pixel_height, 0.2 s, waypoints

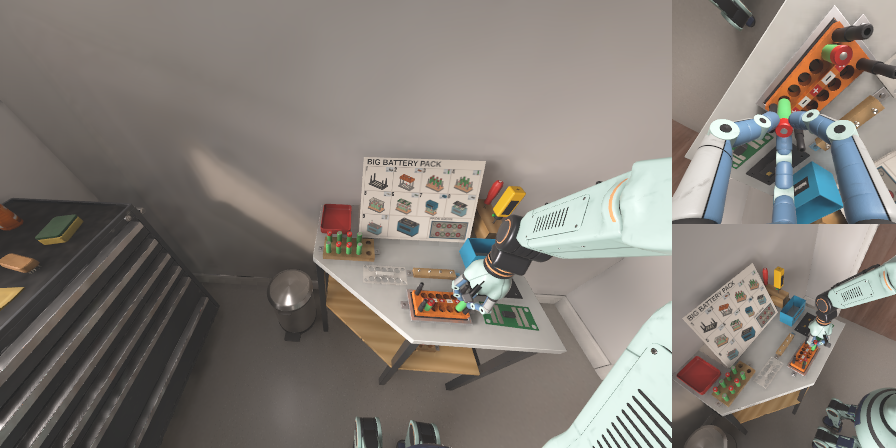R 352 574 273, 0 100 0, -11 0 99, 13, tips 0 -14 146, 12 7 146, -13 8 146. Base. Camera 682, 0 72 69, 100 0 0

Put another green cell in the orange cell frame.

R466300098500501500487t500509496i489494494m510494495 B500501500
